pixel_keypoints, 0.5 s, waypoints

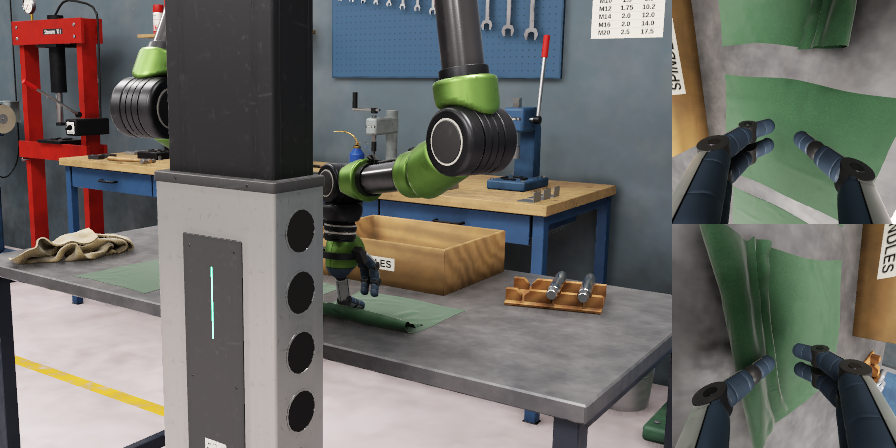R 53 138 1613, 34 73 59, 49 -67 55, 19, tips 0 -18 145, 12 18 146, -12 18 146. L -125 71 1745, 20 88 43, -57 46 -68, 20, tips 0 19 146, 12 -18 147, -12 -18 146. Base. Camera 458, 0 -99 -17

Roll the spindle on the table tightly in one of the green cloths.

R501539490516619490527594492t500497501i500500500m500500500 L426473500434555501444543499t500501500i500500499m500500500 B500500500
